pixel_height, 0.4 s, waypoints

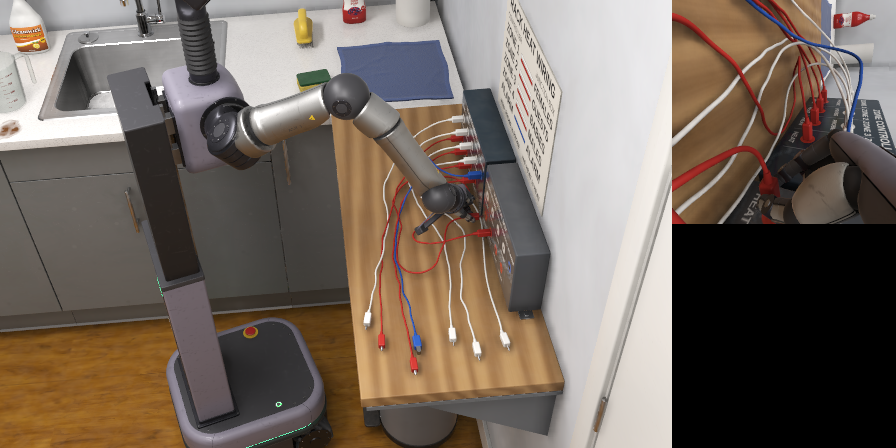R 243 1278 1400, 59 81 4, -7 0 100, 4, tips 13 27 104, 13 49 106, 6 38 53, -9 36 47. Base. Camera 1328, -4 68 73, 100 5 0

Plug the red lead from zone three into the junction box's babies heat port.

R475213050500500500496t501507498i501492498m500500500r500500500 B500500500
